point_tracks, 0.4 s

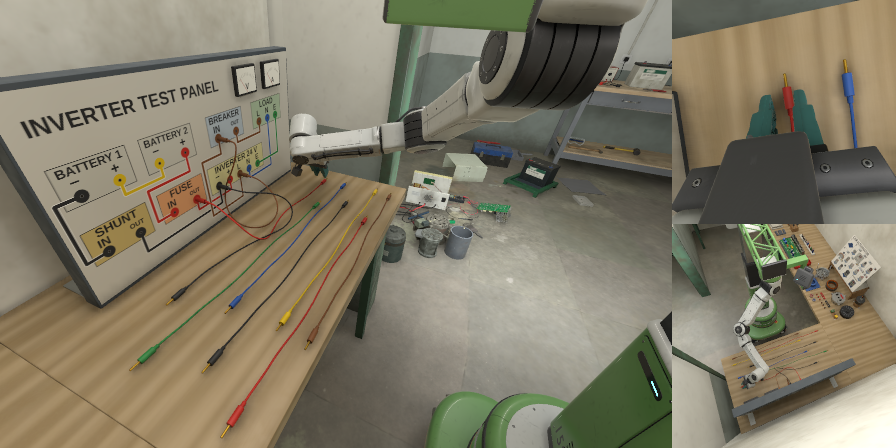R -52 -184 1073, 19 37 91, 92 26 -30, 22. Base. Camera 518, 5 -82 -57
0: (311.6, 151.0, 0.964)
1: (315.0, 169.7, 1.079)
2: (325.7, 172.1, 1.067)
base: (0.000, 0.000, 0.000)

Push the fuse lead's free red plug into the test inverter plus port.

0: (312.8, 159.6, 0.986)
1: (316.4, 177.1, 1.100)
2: (326.1, 179.4, 1.089)
